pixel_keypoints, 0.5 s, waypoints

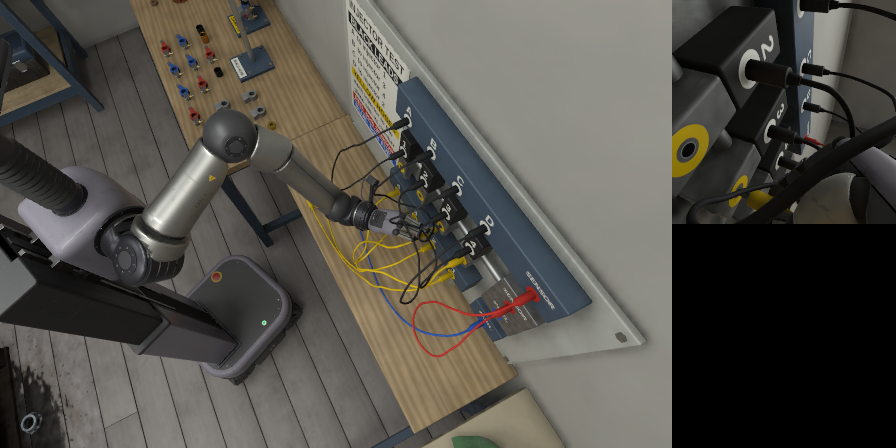R 185 15 797, 92 36 15, 15 3 -99, 3, tips 12 28 104, 13 50 105, 5 37 57, -8 34 51. Base. Camera 1819, -8 -38 -92

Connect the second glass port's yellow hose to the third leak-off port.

R523526497577517501582519493t500496500i500505500m500500505r500499504 B500500500
